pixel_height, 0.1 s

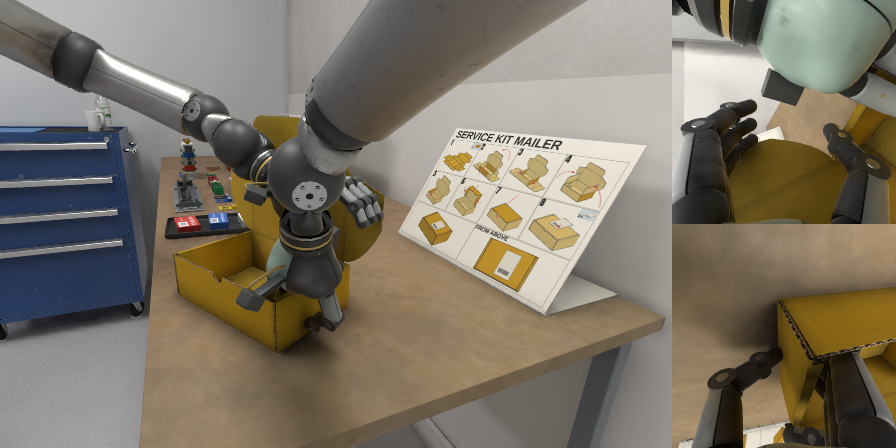R -35 283 445, -4 93 36, -81 -24 53, 6, tips 0 -10 139, 23 14 146, 0 14 146, -23 13 146. L 27 172 479, 76 47 -45, -41 88 23, 77, tips 0 56 144, 23 -39 147, 0 -39 147, -23 -39 146. Base. Camera 310, 1 31 95, 100 -3 0

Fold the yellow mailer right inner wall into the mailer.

R303319026500500500506t500495501i500505500m500504500r500503500 L350233142500500499445t500454492i500516497m500516497r500516497 B500500500
